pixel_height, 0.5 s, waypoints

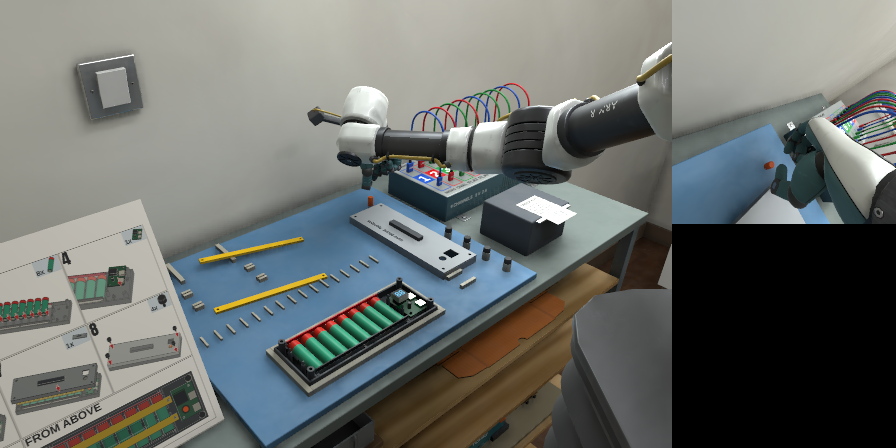R 69 535 1051, 0 100 0, 36 0 93, 8, tips 18 30 106, 18 64 108, 6 43 74, -10 40 66, -22 39 60. Base. Camera 595, -1 51 86, 100 1 0

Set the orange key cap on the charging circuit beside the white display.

R370199025500500500501t500500500i500500500m500500500r500500500l500500500 B500500500
